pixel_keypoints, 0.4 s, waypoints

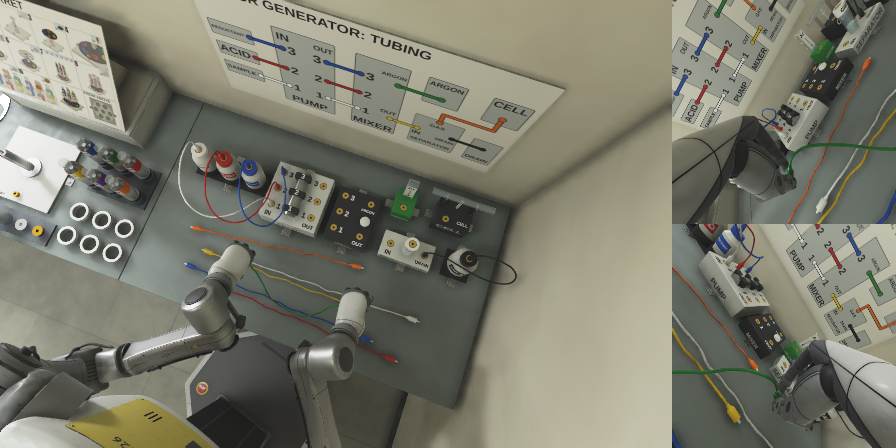R 64 205 1099, 35 14 93, 15 -98 10, 0, tips 17 39 133, 21 61 134, 7 48 68, -11 47 60. L -247 87 1100, -24 -3 97, -55 83 -11, 0, tips 16 -38 135, 17 -61 136, 7 -48 68, -11 -47 60. Base. Camera 1231, 0 -23 -97

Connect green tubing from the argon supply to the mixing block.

R531601504534593512536583509t502521491i500480491m500500500r500500500 L421530484428533489431526488t503479493i504521492m500500500r500500500 B500501500
